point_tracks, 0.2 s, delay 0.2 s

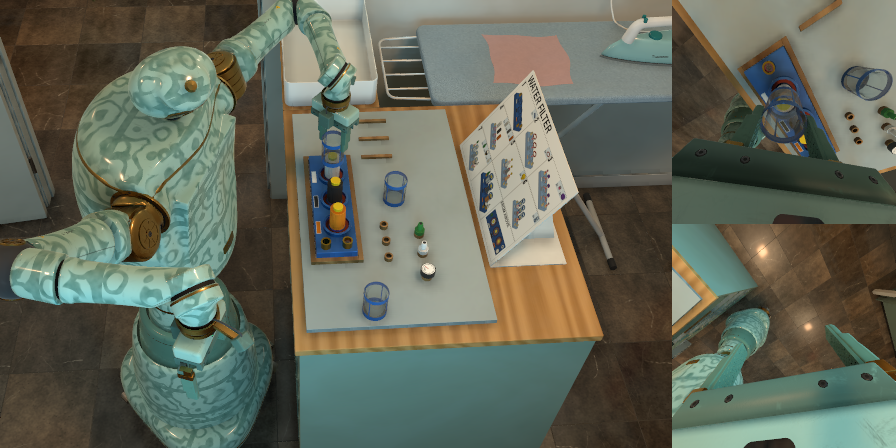R -220 235 1354, -3 65 76, -28 73 -63, 110. L -6 -206 1968, -4 64 77, 78 50 -37, 55. Base. Camera 2427, 3 -64 -77
0: (198.0, 322.4, 1.263)
1: (219.4, 330.2, 1.395)
2: (190.5, 394.3, 1.314)
10: (334.5, 102.9, 1.876)
11: (344.7, 146.5, 1.954)
12: (320.8, 132.6, 1.982)
base: (0.000, 0.000, 0.000)

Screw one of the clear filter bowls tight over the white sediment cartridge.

0: (198.1, 322.3, 1.263)
1: (219.5, 330.1, 1.395)
2: (190.6, 394.2, 1.314)
10: (333.8, 114.9, 1.907)
11: (343.5, 157.1, 1.985)
12: (320.9, 143.9, 2.012)
